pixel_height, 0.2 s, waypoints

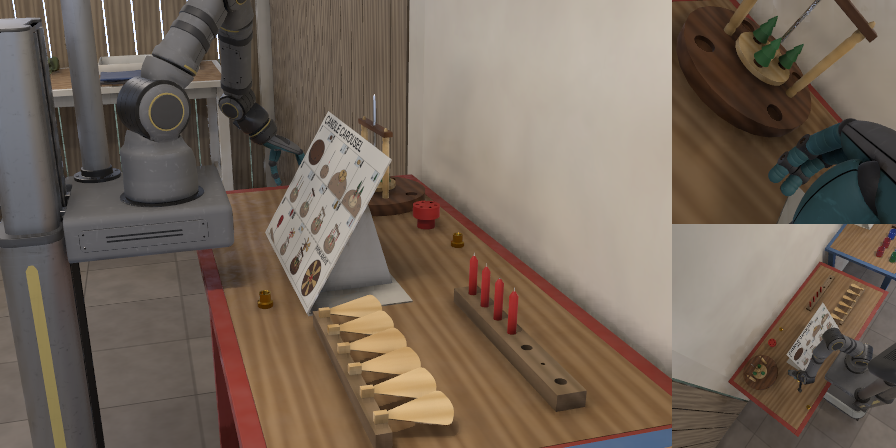R -117 491 1682, 0 100 1, 97 0 24, 33, tips 12 17 104, 20 63 105, 6 62 105. Base. Camera 594, -1 34 94, 100 2 0

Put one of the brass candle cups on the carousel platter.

R275195069499500500501t500499500i500501500m500501500 B500500500
